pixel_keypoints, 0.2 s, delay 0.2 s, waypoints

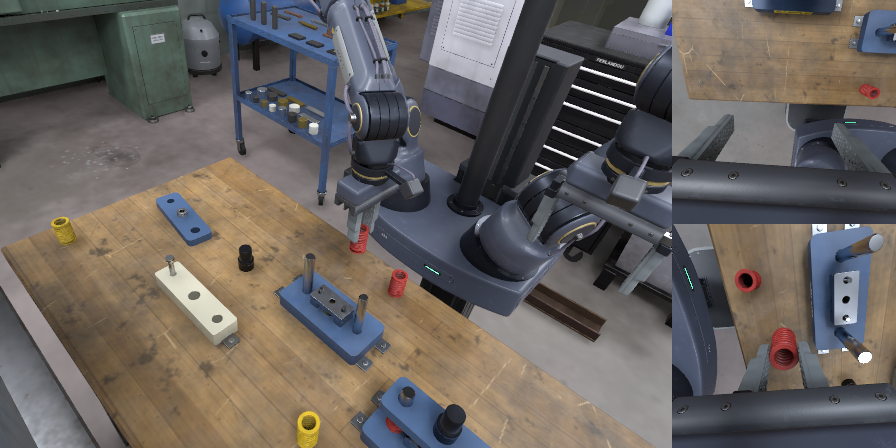R 45 11 761, -9 76 64, -71 40 -58, 30. L 312 41 533, -9 76 65, -70 -51 50, 110. Base. Camera 636, 9 -76 -64

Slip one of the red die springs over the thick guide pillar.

R489398391488489391479496413 L792432499694508499794592499 B500500500
